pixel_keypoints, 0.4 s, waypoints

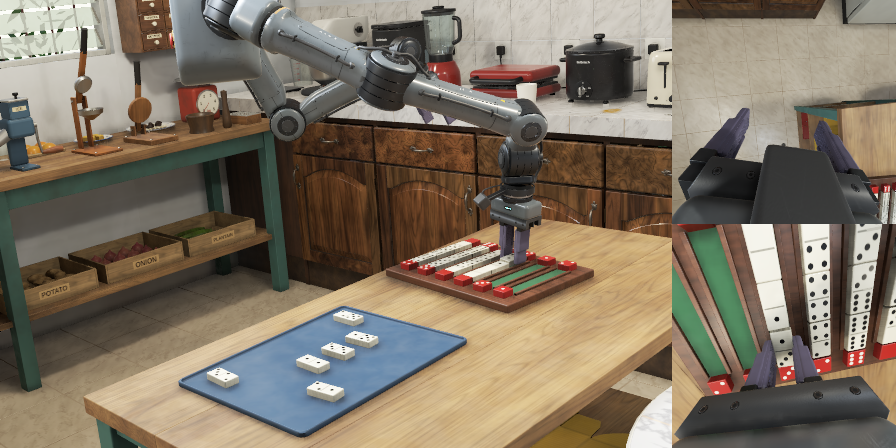R 367 64 1808, 1 94 34, -63 -26 74, 26. L 279 -287 2365, 47 80 37, 48 12 -87, 94. Base. Camera 1434, -8 -96 -27

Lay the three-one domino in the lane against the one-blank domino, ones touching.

R674464505678549505671546495 L582284500 B500500500
